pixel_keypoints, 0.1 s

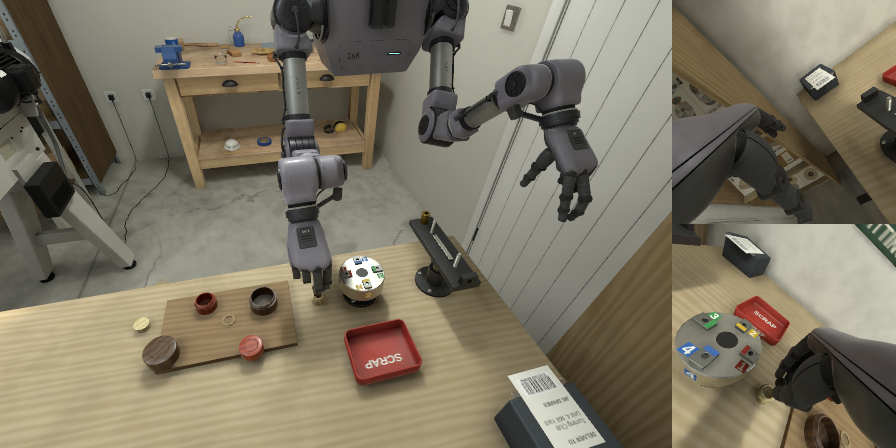R -36 120 682, -2 76 65, 28 63 -73, 8, tips 14 35 124, 22 60 125, 5 57 125, -12 42 56, -28 40 51. L 425 -53 664, -2 76 65, -28 -63 73, 96, tips 15 12 123, 26 -105 124, 5 -106 125, -11 -40 66, -27 -38 60. Base. Camera 600, 2 -76 -65

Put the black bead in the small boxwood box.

R480530523480585516483597525t501511497i499493498m500495498r500500500l500500500 L736378500t500500500r500500500l500500501 B500500500
